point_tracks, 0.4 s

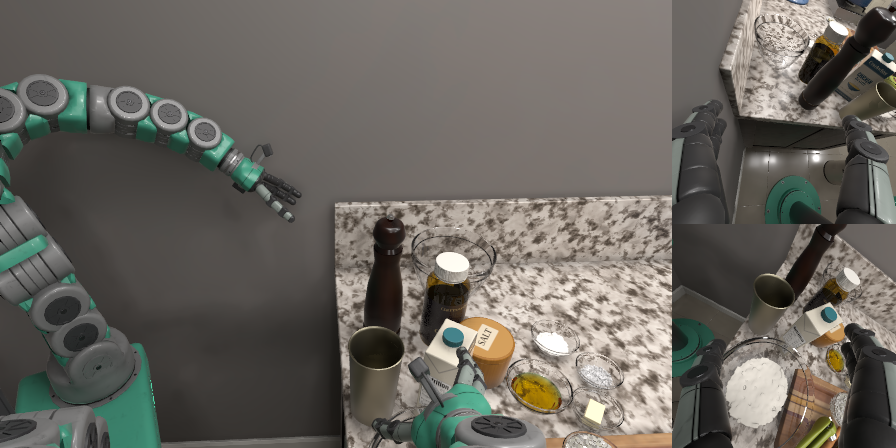R 121 229 607, -6 7 100, 82 -56 10, 126, tips 0 -75 146, 12 74 147, -12 74 147. L -102 -41 1020, 78 58 23, 2 34 -94, 126, tips 0 75 145, 12 -74 147, -12 -74 147. Camera 772, 0 -84 -55
0: (453.3, 425.6, 0.487)
1: (380.2, 424.9, 0.600)
2: (467.2, 360.4, 0.613)
3: (0.000, -0.075, 0.146)
4: (0.012, 0.074, 0.147)
5: (-0.012, 0.074, 0.147)
10: (246.4, 173.1, 0.993)
11: (287.7, 215.3, 0.952)
12: (292.3, 195.9, 1.089)
13: (0.000, 0.075, 0.145)
14: (0.012, -0.074, 0.147)
15: (-0.012, -0.074, 0.147)

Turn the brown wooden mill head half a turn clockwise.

0: (451.0, 411.5, 0.493)
1: (386.3, 415.7, 0.605)
2: (458.2, 350.2, 0.619)
3: (0.000, -0.063, 0.146)
4: (0.012, 0.063, 0.147)
5: (-0.012, 0.063, 0.147)
10: (248.1, 175.5, 0.990)
11: (289.2, 217.5, 0.956)
12: (294.1, 198.7, 1.079)
13: (0.000, 0.063, 0.145)
14: (0.012, -0.062, 0.147)
15: (-0.012, -0.062, 0.147)
